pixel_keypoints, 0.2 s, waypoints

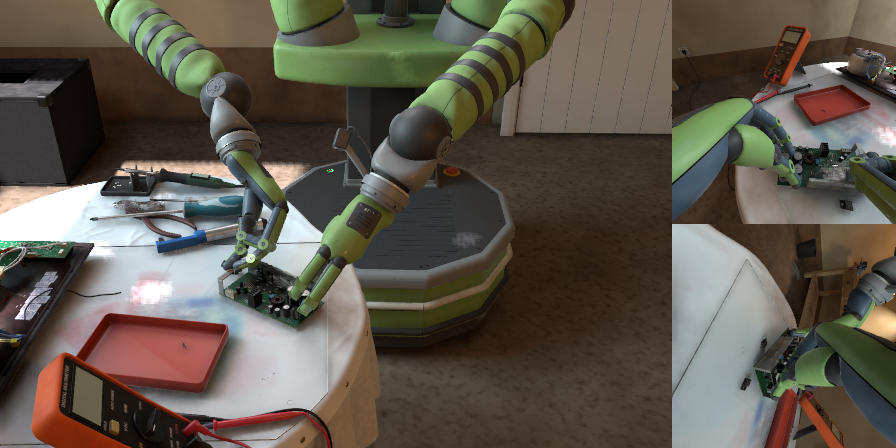R -144 53 995, -36 91 -21, 91 29 -29, 0, tips 16 34 146, 15 49 142, 6 35 80. L -38 86 947, -46 67 58, 27 -51 82, 27, tips 15 -19 148, 24 -58 144, 6 -64 142. Camera 604, -2 -85 -52

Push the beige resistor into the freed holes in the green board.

R430441500393552501405558501t499506500i501497500m501500496 L513511505474588498468609511t502472499i495521491m500506498
